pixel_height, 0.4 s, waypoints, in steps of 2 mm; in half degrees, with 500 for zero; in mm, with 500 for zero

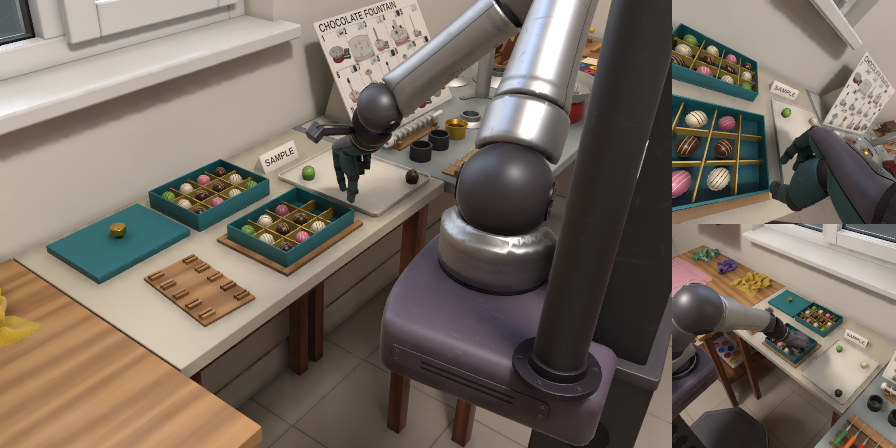R 30 600 1103, 2 100 2, -33 -1 94, 15, tips 15 25 125, 15 68 126, 6 44 74, -10 40 66, -21 39 59. Camera 1430, 1 52 85, 100 -2 0

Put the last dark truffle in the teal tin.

R385171412503445497501t500499500i500500500m500500500r500500500l500500501
